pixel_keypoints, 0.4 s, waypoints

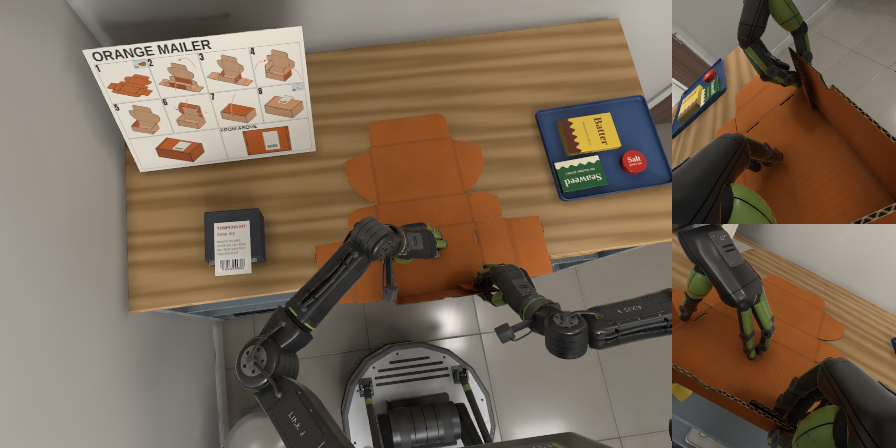R 313 139 980, -26 25 93, -16 -96 21, 3, tips 15 38 123, 22 56 124, 4 55 123, -12 54 122, -28 55 109. L 171 73 1020, -1 23 97, -99 13 -4, 96, tips 15 16 122, 21 -105 124, 4 -109 124, -12 -110 120, -28 -108 100. Base. Camera 1026, 1 -24 -97

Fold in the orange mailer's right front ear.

R678586499644602500643591499t500501500i499500500m499500500r500500500l500501500 L584534506549553506600543505t500500500i501496499m500500500r500500500l500500499 B500500500
